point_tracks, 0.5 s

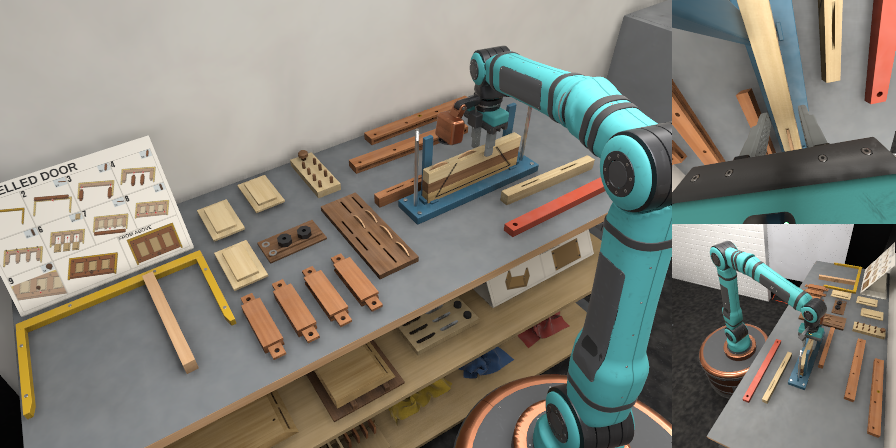R 382 -201 1379, 8 75 66, 47 55 -69, 40. Base. Camera 915, -8 -75 -66
0: (486.0, 105.0, 1.300)
1: (473.7, 140.9, 1.399)
2: (488.8, 151.3, 1.358)
base: (0.000, 0.000, 0.000)

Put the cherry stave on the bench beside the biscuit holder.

0: (474.0, 70.8, 1.240)
1: (466.8, 109.8, 1.342)
2: (472.4, 121.8, 1.297)
